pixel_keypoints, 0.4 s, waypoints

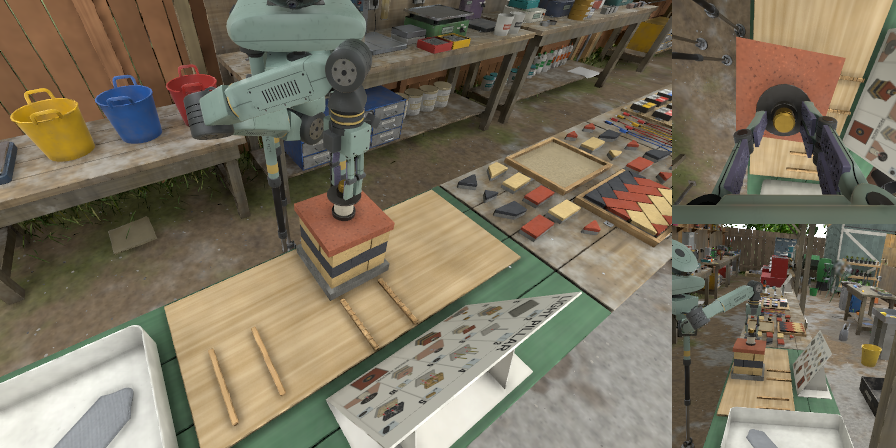R 19 -91 695, -2 71 70, 64 55 -54, 44. Base. Camera 715, 1 -71 -70

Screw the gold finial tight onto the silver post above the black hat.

R509365500493438473522437527 B500500500
